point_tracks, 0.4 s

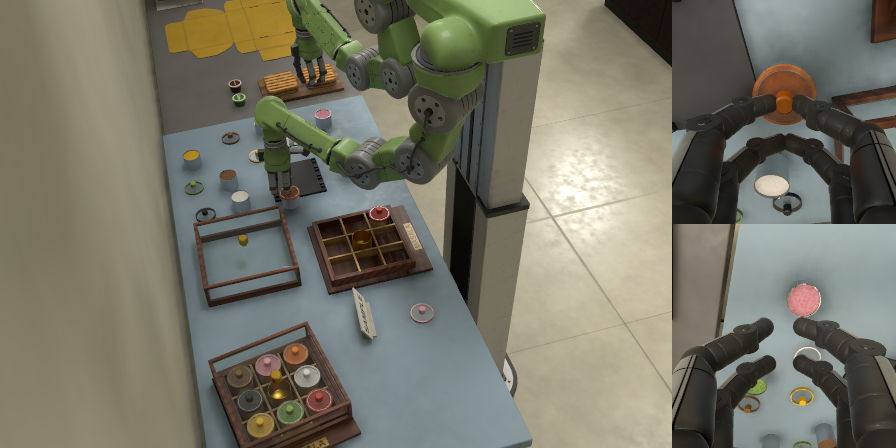R -75 -435 2233, 7 71 70, 56 55 -62, 15, tips 19 -16 147, 18 16 147, -18 15 147, -18 -15 147. L -147 -98 2017, 6 71 70, 2 70 -71, 9, tips 19 12 145, 18 -12 146, -18 -3 142, -18 6 143. Base. Camera 1408, -7 -71 -70
0: (306.4, 43.8, 2.149)
1: (307.1, 76.3, 2.244)
2: (313.4, 81.4, 2.222)
3: (0.019, -0.016, 0.147)
4: (0.018, 0.016, 0.147)
5: (-0.018, 0.015, 0.147)
6: (-0.018, -0.015, 0.147)
10: (275.9, 152.8, 1.932)
11: (280.8, 190.4, 2.007)
12: (281.1, 183.4, 2.027)
13: (0.019, 0.012, 0.145)
14: (0.018, -0.012, 0.146)
15: (-0.018, -0.003, 0.142)
16: (-0.018, 0.006, 0.143)
base: (0.000, 0.000, 0.000)

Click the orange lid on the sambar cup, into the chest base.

0: (306.3, 43.8, 2.150)
1: (307.0, 76.4, 2.244)
2: (313.3, 81.4, 2.223)
10: (276.0, 148.6, 1.919)
11: (281.0, 185.6, 1.996)
12: (281.2, 180.7, 2.010)
13: (0.019, -0.019, 0.126)
14: (0.018, 0.032, 0.114)
15: (-0.018, 0.030, 0.117)
16: (-0.018, -0.028, 0.118)
